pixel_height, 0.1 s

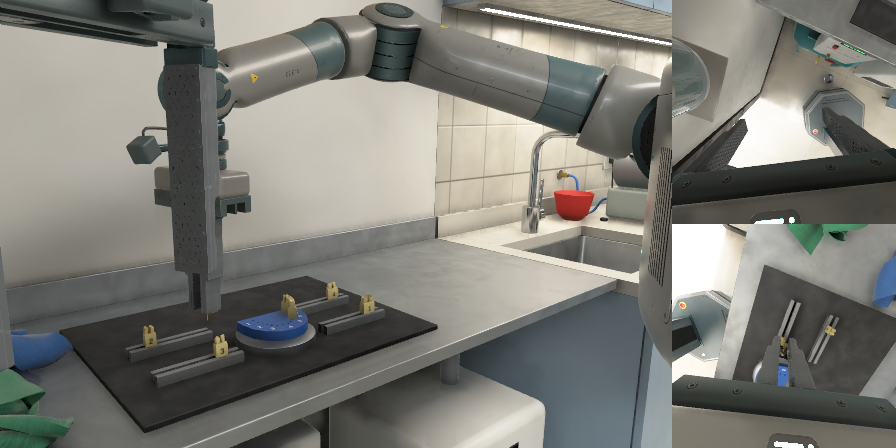R -165 234 680, -1 100 1, -78 -1 63, 13. L -109 83 263, 0 100 0, 36 0 93, 128. Base. Camera 336, 0 19 98, 100 0 0

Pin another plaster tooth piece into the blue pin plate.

R248284110500470499497 L110283253500500500500 B500500500
